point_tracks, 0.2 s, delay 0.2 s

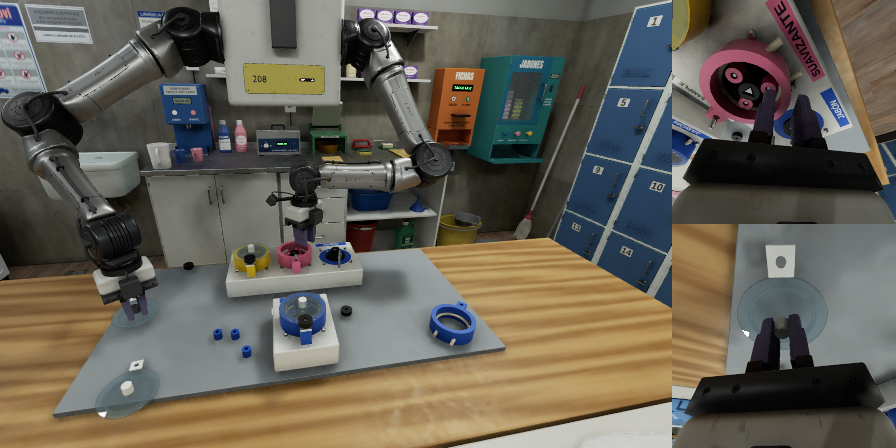R -426 180 662, -2 91 41, 74 -27 62, 14. L -84 40 845, -2 91 42, 58 -33 75, 22. Base. Camera 504, 2 -91 -42
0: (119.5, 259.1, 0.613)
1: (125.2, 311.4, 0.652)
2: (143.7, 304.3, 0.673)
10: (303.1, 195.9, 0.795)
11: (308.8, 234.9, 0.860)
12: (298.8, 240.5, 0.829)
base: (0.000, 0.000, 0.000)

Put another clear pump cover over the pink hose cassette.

0: (136.5, 234.7, 0.612)
1: (145.8, 287.4, 0.655)
2: (155.0, 282.6, 0.670)
10: (332.5, 187.5, 0.784)
11: (339.8, 226.3, 0.858)
12: (323.3, 234.7, 0.810)
